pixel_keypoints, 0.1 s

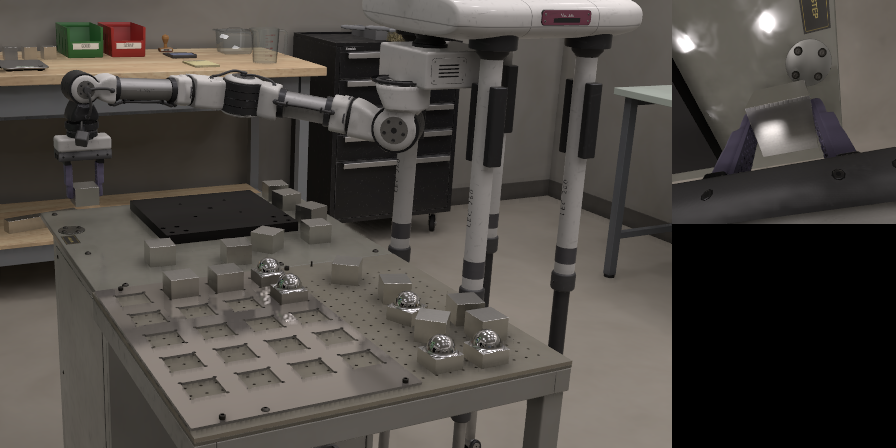R -539 -70 2039, -4 96 29, -89 10 -45, 51. Base. Camera 619, 4 -96 -29

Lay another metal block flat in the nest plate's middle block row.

R253364473268446473239449475 B500500500
